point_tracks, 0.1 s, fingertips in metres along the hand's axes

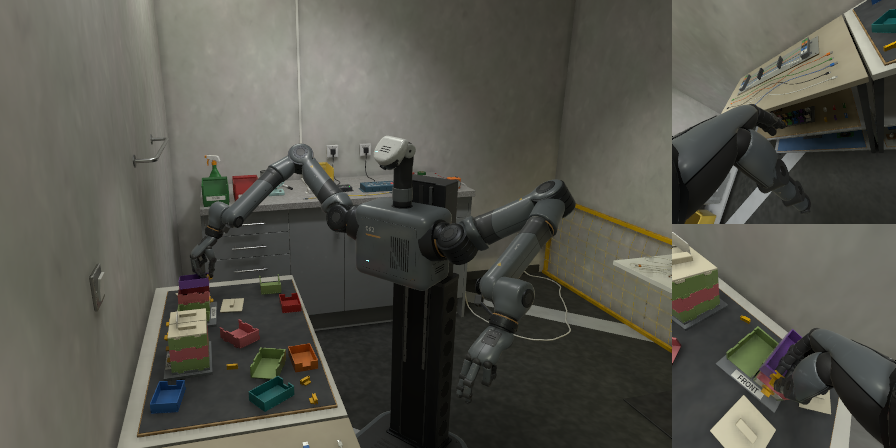R -454 177 1835, 22 95 24, -92 28 -27, 3, tips 17 38 123, 25 58 124, 6 56 124, -14 43 57. L 328 367 1193, 1 96 29, 72 -21 67, 96, tips 17 13 122, 29 -106 123, 6 -107 125, -13 -40 67. Base. Camera 1681, -1 -96 -29
0: (197.3, 241.2, 1.807)
1: (210.0, 272.1, 1.838)
2: (203.7, 274.0, 1.832)
3 thumb: (0.017, 0.038, 0.123)
4 index: (0.025, 0.058, 0.124)
5 middle: (0.006, 0.056, 0.124)
6 ring: (-0.014, 0.043, 0.057)
10: (481.1, 336.0, 1.158)
11: (490.6, 372.4, 1.232)
12: (463.7, 393.5, 1.154)
13 thumb: (0.017, 0.013, 0.122)
14 index: (0.029, -0.106, 0.123)
15 middle: (0.006, -0.107, 0.125)
16 ring: (-0.013, -0.040, 0.067)
base: (0.000, 0.000, 0.000)

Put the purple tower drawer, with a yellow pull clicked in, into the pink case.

0: (197.7, 241.5, 1.819)
1: (210.2, 272.1, 1.851)
2: (204.6, 273.9, 1.845)
3 thumb: (0.021, 0.068, 0.109)
4 index: (0.024, 0.043, 0.118)
5 middle: (0.006, 0.041, 0.115)
6 ring: (-0.013, 0.043, 0.057)
10: (481.5, 336.5, 1.157)
11: (490.9, 372.8, 1.231)
12: (464.0, 394.0, 1.154)
